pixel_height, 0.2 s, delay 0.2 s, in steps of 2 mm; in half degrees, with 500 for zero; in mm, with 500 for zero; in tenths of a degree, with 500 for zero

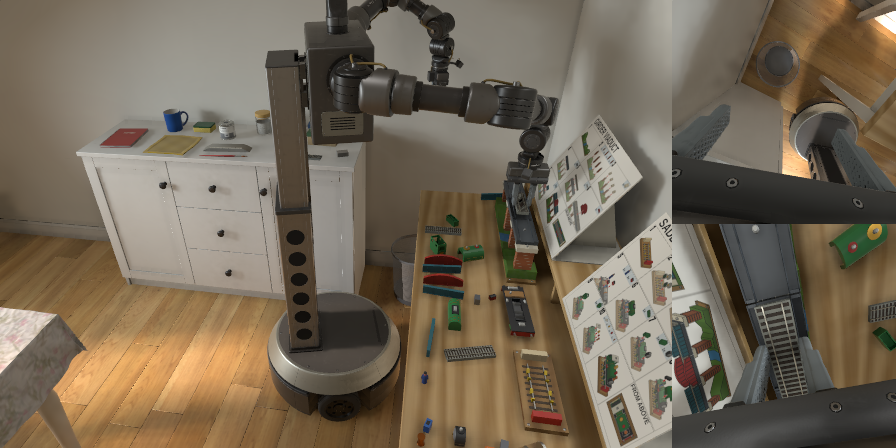R 542 758 1275, 0 100 0, -98 0 18, 32. L 393 656 1933, 0 100 0, 7 0 -100, 110. Base. Camera 1716, -2 54 84, 100 3 0

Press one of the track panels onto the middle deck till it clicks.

R520203473500501500469 L436098530 B500500500
